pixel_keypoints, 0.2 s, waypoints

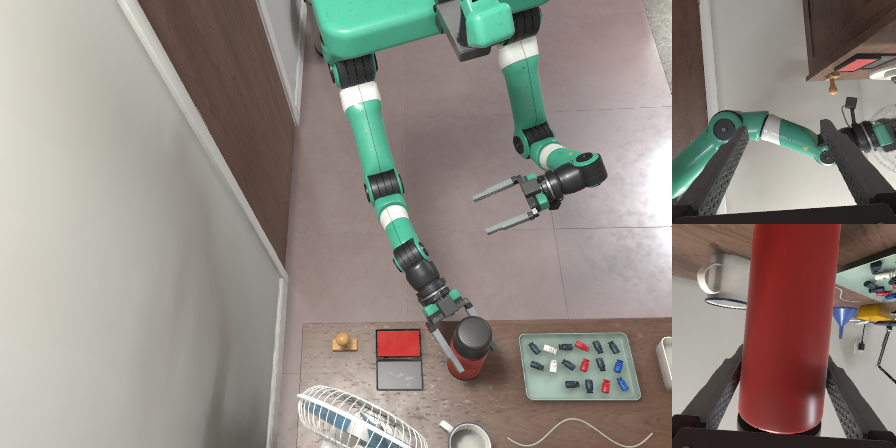R 290 274 1116, 53 83 -17, 85 -51 14, 73. L 349 -24 1259, -87 39 31, 21 85 -48, 80. Base. Camera 1293, -13 -47 -88

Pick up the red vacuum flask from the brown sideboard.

R605621499621711501653679499 L696452500654510500639457500 B500500500
